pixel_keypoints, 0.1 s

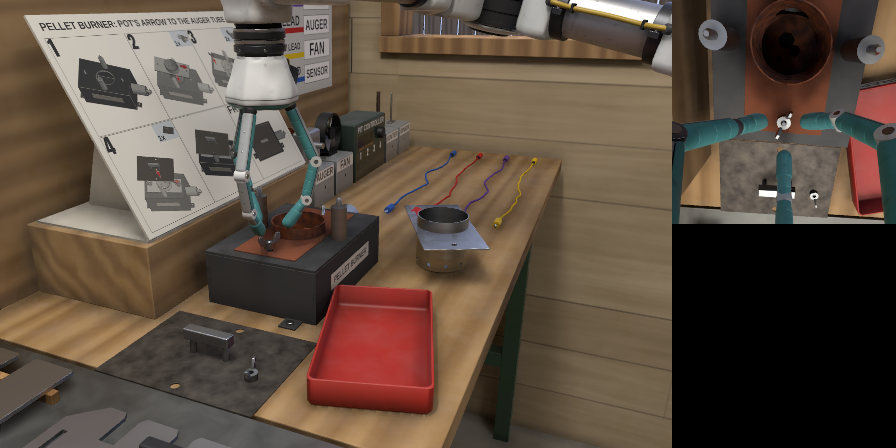R -86 -5 768, 1 94 34, 65 25 -71, 35, tips 0 -24 200, 21 12 200, -21 12 200. Base. Camera 1236, 0 -94 -34

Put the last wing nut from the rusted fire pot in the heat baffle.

R428363504422494502444509506t500500500i500500500m500500500 B500500500
